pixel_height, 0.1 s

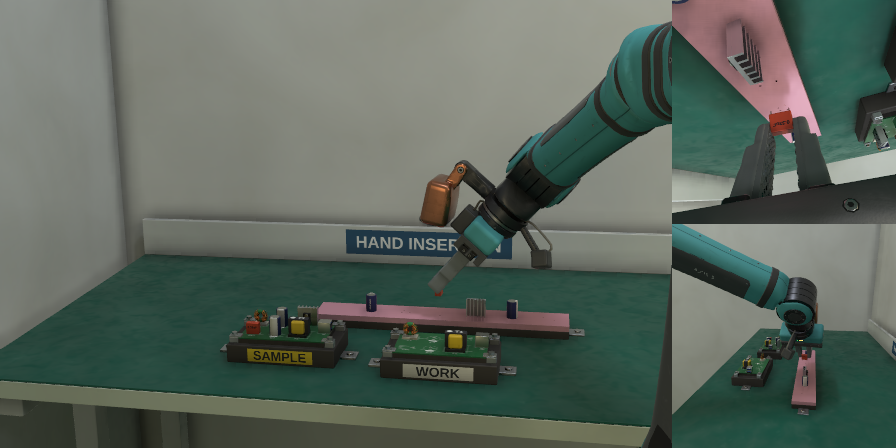R 142 418 1345, -62 76 21, -33 -1 -95, 17. Camera 491, -1 24 97, 100 2 0

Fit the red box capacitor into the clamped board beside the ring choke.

R435271094501541501483
